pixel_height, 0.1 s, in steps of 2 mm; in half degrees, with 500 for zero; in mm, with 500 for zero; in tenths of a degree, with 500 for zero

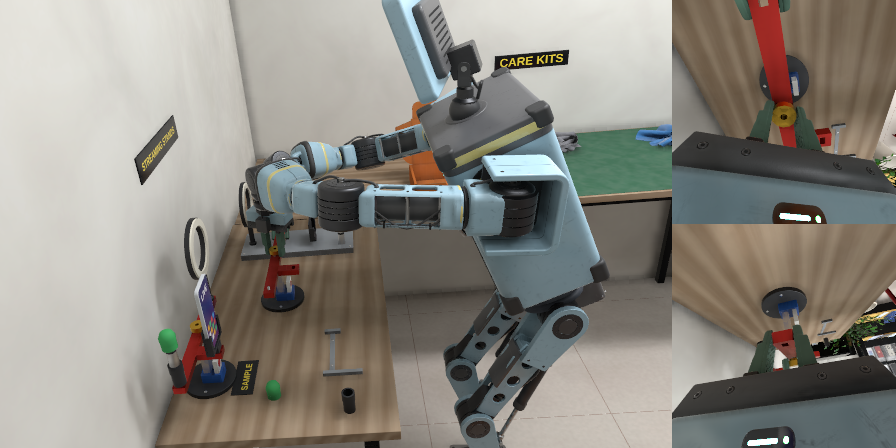R -226 766 1403, -1 77 -64, 100 0 -1, 26. L -228 746 1286, 0 100 0, 92 0 -40, 29. Base. Camera 1703, -4 47 88, 100 9 0

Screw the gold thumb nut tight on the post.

R280234468500499500474 L274249479500553500472 B500500500
